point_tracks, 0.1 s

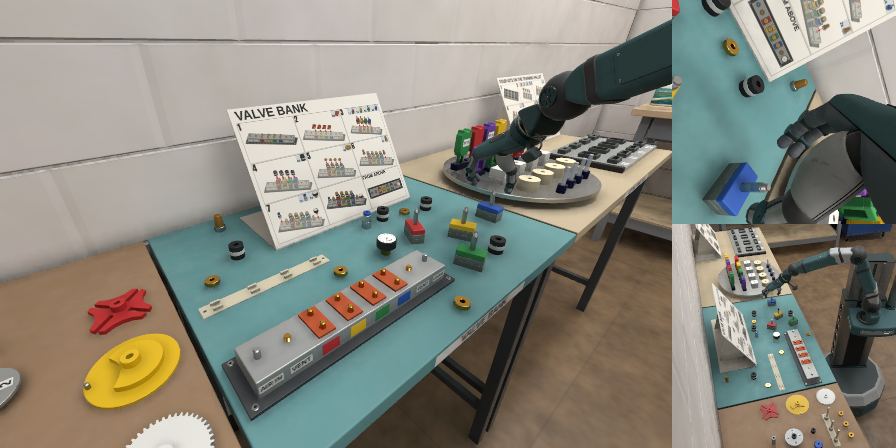R 354 -93 718, 29 71 64, -63 -35 69, 62, tips 15 9 124, 21 85 125, 4 85 125. Base. Camera 360, -2 -88 -47
0: (491.3, 135.8, 0.642)
1: (508.2, 187.4, 0.690)
2: (473.3, 177.9, 0.746)
3: (0.015, 0.009, 0.124)
4: (0.021, 0.085, 0.125)
5: (0.004, 0.085, 0.125)
base: (0.000, 0.000, 0.000)

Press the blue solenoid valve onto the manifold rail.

0: (491.4, 136.8, 0.645)
1: (508.4, 187.9, 0.694)
2: (473.5, 178.4, 0.750)
3: (0.015, 0.008, 0.124)
